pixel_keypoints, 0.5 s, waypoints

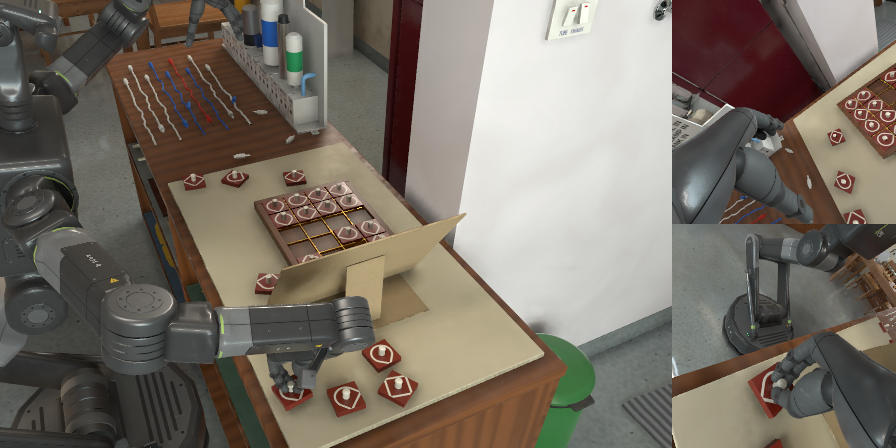R -78 282 1066, 0 78 63, -89 -28 36, 4, tips 15 37 124, 24 55 126, 6 56 125, -9 41 62, -21 39 56. L -276 -422 1377, -1 79 61, -91 24 -33, 96, tips 15 12 123, 21 -106 124, 4 -106 125, -13 -107 122, -28 -104 102. Base. Camera 926, 1 -79 -61

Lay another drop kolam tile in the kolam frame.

R406621477431683489422679489t502516495i498490496m500491496r499500496l500501497 L372144500353228500403217500 B500500500
